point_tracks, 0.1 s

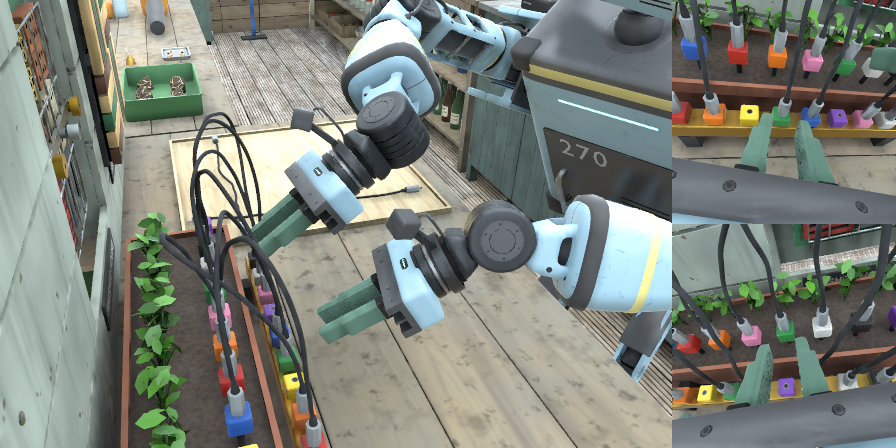R -90 20 732, -77 64 4, -37 -48 80, 24. L -5 111 679, -86 48 21, -8 -51 86, 24. Base. Camera 577, 0 -86 -52
0: (336.4, 176.4, 0.727)
1: (266.1, 249.0, 0.714)
2: (256.4, 230.7, 0.749)
10: (423.9, 272.1, 0.655)
11: (328.8, 308.3, 0.698)
12: (331.6, 333.7, 0.660)
base: (0.000, 0.000, 0.000)

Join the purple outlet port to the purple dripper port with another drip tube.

0: (369.8, 164.0, 0.745)
1: (302.3, 235.2, 0.734)
2: (290.9, 217.3, 0.768)
10: (442.5, 267.1, 0.652)
11: (346.0, 303.6, 0.696)
12: (349.7, 328.9, 0.658)
